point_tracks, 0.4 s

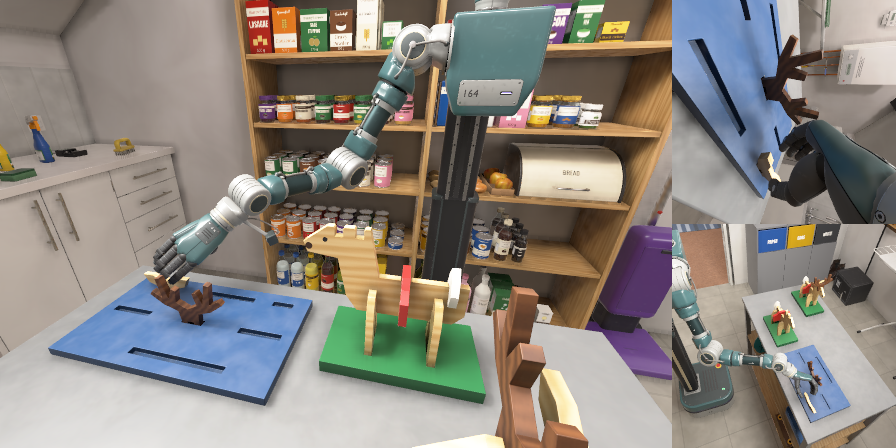R -338 100 656, -70 56 45, -23 42 -88, 42, tips 15 18 124, 21 75 125, 4 76 125, -13 76 121, -28 78 109. Base. Camera 425, 0 -91 -41
0: (208.0, 239.6, 0.603)
1: (189.2, 261.5, 0.683)
2: (169.7, 277.3, 0.629)
3: (0.015, 0.018, 0.124)
4: (0.021, 0.075, 0.125)
5: (0.004, 0.076, 0.125)
6: (-0.013, 0.076, 0.121)
7: (-0.028, 0.078, 0.109)
base: (0.000, 0.000, 0.000)

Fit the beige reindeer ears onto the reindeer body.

0: (208.6, 241.4, 0.605)
1: (188.5, 264.1, 0.682)
2: (171.9, 277.8, 0.634)
3: (0.015, 0.023, 0.124)
4: (0.021, 0.071, 0.125)
5: (0.004, 0.071, 0.125)
6: (-0.013, 0.071, 0.121)
7: (-0.028, 0.072, 0.109)
